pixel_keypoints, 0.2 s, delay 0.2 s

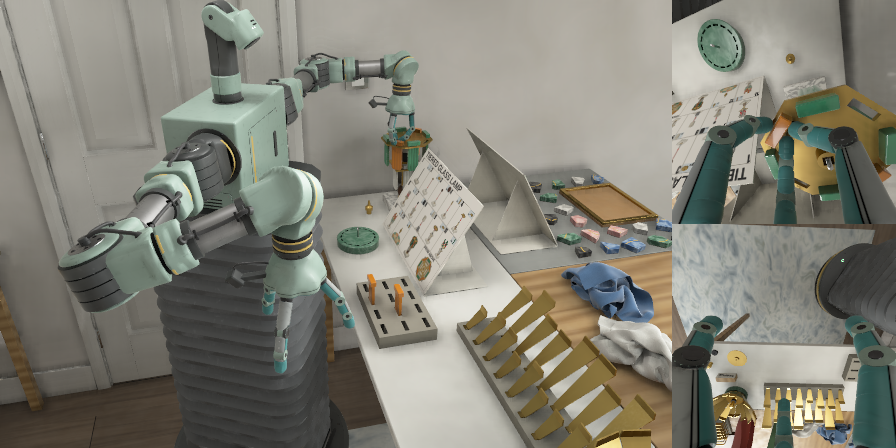R -59 168 927, 3 87 49, 28 -47 83, 142, tips 0 -82 147, 71 41 147, -71 41 147. L 205 -280 1918, -3 91 41, -44 -38 82, 16, tips 0 14 144, 20 -11 147, -10 -2 143. Base. Camera 969, -3 -87 -49

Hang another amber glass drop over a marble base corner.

R458562500444706500478611500i500500500 L563318500557368503564375496t500509502i500500500m489491503 B500500500
